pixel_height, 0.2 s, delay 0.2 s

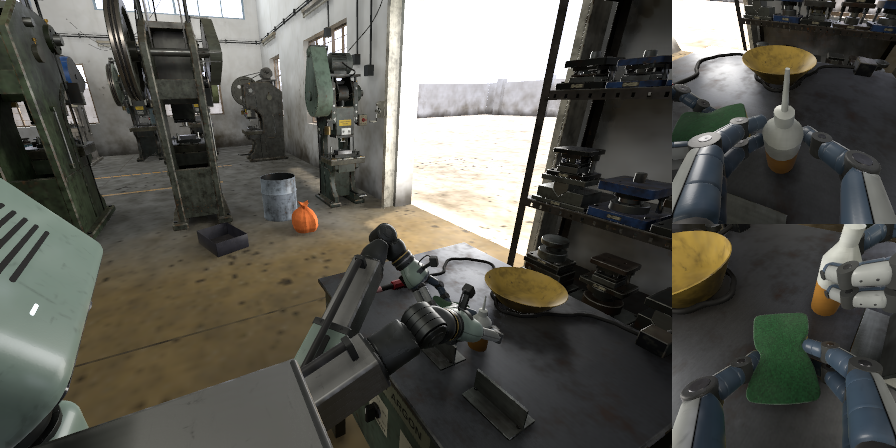R 271 516 678, 62 67 -40, -54 0 -84, 43, tips 0 -31 145, 12 28 146, -12 29 146. L 313 476 568, 70 45 54, 61 0 -79, 36, tips 0 26 145, 12 -26 146, -12 -28 146. Camera 540, -1 37 93, 100 3 0

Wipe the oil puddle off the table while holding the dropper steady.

R458307025500500500488t500501500i500498500m500498500 L480323064500500500485t500490497i500506498m500508498
